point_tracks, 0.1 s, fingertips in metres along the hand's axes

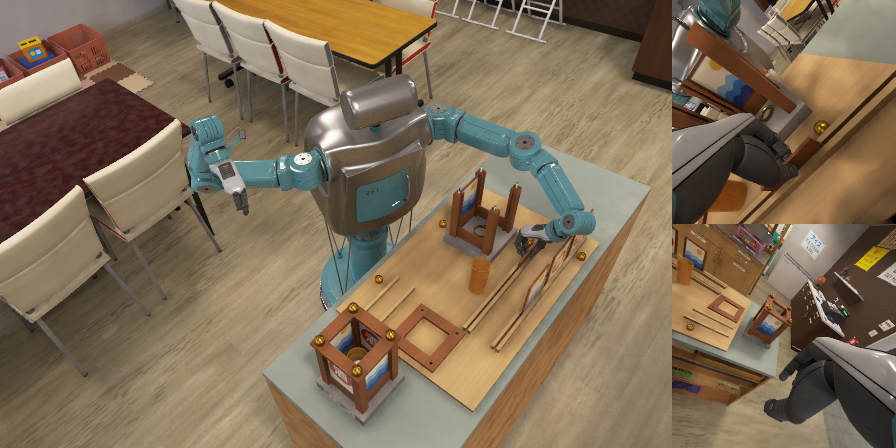R -255 -50 1384, 10 68 72, 42 63 -65, 20, tips 15 22 124, 15 71 126, 7 43 74. L 590 87 1559, 3 74 67, 73 44 -52, 0, tips 15 -38 124, 21 -53 125, 4 -53 126. Base. Camera 2101, -10 -68 -73
0: (230.5, 171.5, 1.297)
1: (239.3, 200.3, 1.398)
2: (243.7, 209.3, 1.371)
3 thumb: (0.015, 0.022, 0.124)
4 index: (0.015, 0.071, 0.126)
5 middle: (0.007, 0.043, 0.074)
10: (536.3, 222.5, 1.479)
11: (530.2, 253.1, 1.554)
12: (524.1, 250.0, 1.564)
13 thumb: (0.015, -0.038, 0.124)
14 index: (0.021, -0.053, 0.125)
15 middle: (0.004, -0.053, 0.126)
base: (0.000, 0.000, 0.000)

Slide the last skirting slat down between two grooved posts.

0: (230.4, 171.4, 1.298)
1: (239.1, 200.2, 1.398)
2: (243.6, 209.3, 1.371)
3 thumb: (0.016, 0.022, 0.124)
4 index: (0.016, 0.071, 0.126)
5 middle: (0.006, 0.043, 0.073)
10: (537.9, 216.7, 1.461)
11: (531.6, 248.0, 1.536)
12: (525.5, 244.9, 1.547)
13 thumb: (0.016, -0.050, 0.120)
14 index: (0.020, -0.047, 0.122)
15 middle: (0.005, -0.048, 0.124)
